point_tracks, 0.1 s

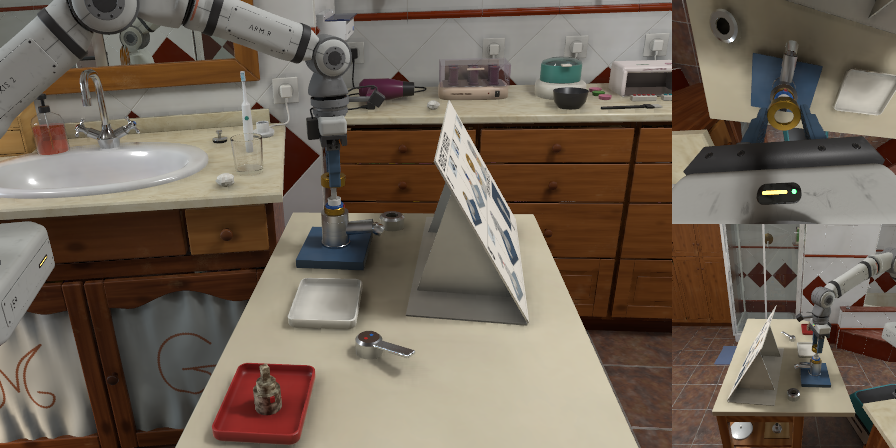R -5 -92 1167, 5 92 39, 10 39 -92, 46. Camera 533, -4 -92 -39
0: (329.4, 112.8, 1.120)
1: (331.0, 169.7, 1.198)
2: (334.2, 180.6, 1.137)

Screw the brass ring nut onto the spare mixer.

0: (329.2, 115.6, 1.123)
1: (330.9, 173.1, 1.195)
2: (333.6, 182.3, 1.144)
